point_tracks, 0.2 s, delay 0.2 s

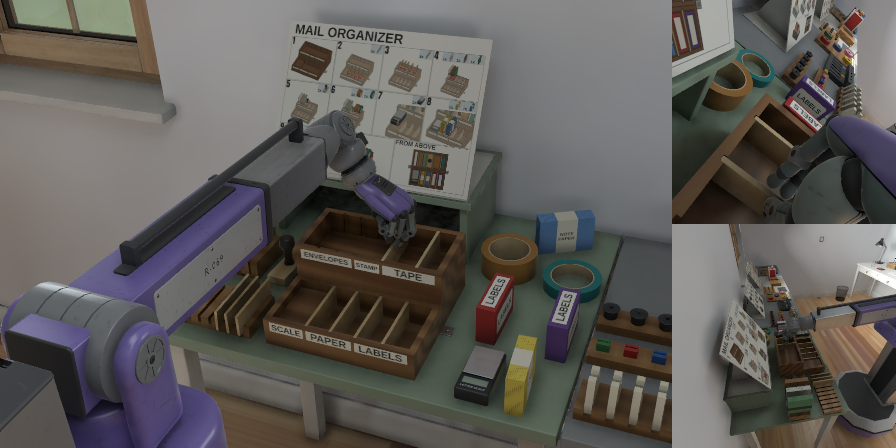R 108 25 1631, 4 83 56, 91 20 -36, 6, tips 15 36 123, 24 57 122, 6 57 123, -8 29 67, -17 31 58. Base. Camera 1822, -7 -84 -54
0: (393.9, 180.3, 1.564)
1: (387.6, 235.2, 1.636)
2: (400.7, 238.1, 1.626)
3: (0.015, 0.036, 0.123)
4: (0.024, 0.057, 0.122)
5: (0.006, 0.057, 0.123)
6: (-0.008, 0.029, 0.067)
7: (-0.017, 0.031, 0.058)
base: (0.000, 0.000, 0.000)

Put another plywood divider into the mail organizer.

0: (358.1, 165.9, 1.542)
1: (351.6, 221.8, 1.614)
2: (368.1, 225.4, 1.602)
3: (0.015, 0.034, 0.123)
4: (0.024, 0.061, 0.123)
5: (0.006, 0.061, 0.123)
6: (-0.008, 0.030, 0.073)
7: (-0.018, 0.032, 0.065)
